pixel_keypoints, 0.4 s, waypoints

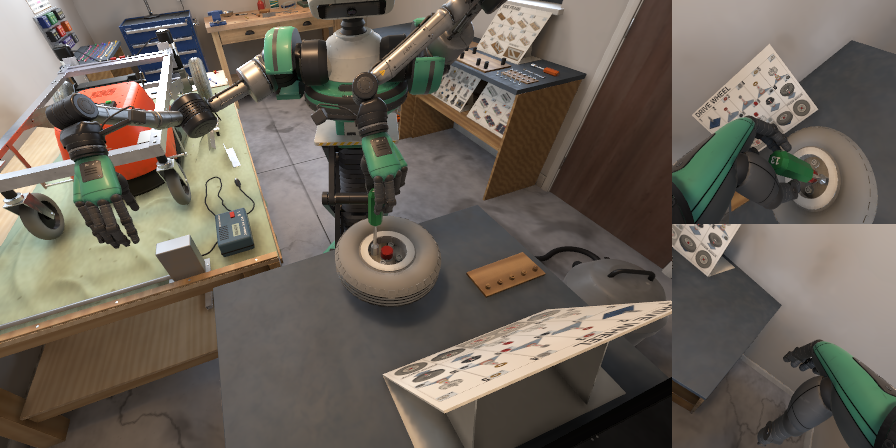R -418 -6 644, 7 73 68, 39 61 -69, 95, tips 15 -8 124, 21 102 126, 4 102 125, -12 103 122, -27 100 104. L 86 -50 673, 6 73 68, -31 -64 71, 39, tips 15 -20 124, 24 -73 126, 6 -74 125, -10 -40 66, -21 -39 60. Base. Camera 690, -7 -72 -69

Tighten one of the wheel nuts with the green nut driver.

R263423500299470503295523497t500499500i500501499m500500500l500501499 L540390503525460486552468520t500500500m500501500r500500500l500500500 B500500500
